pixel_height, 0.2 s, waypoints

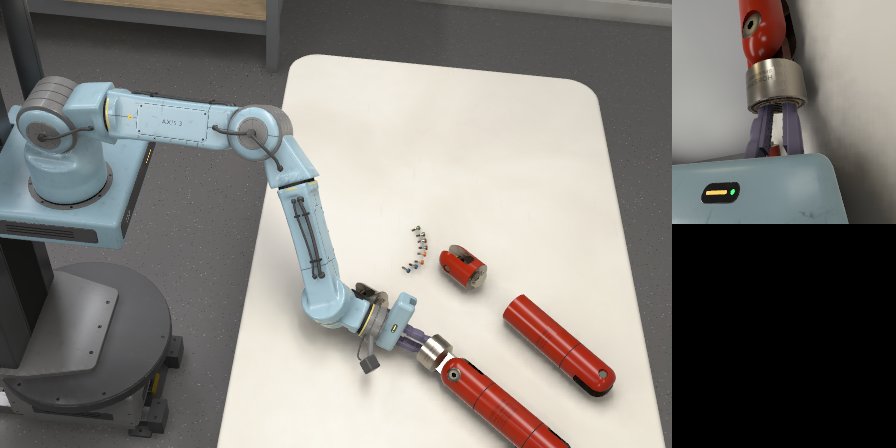R 240 1291 879, 91 25 -32, -33 91 -24, 13. Base. Camera 1317, 5 74 67, 100 -6 0

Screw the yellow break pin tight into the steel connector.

R423344030464496543495 B500500500
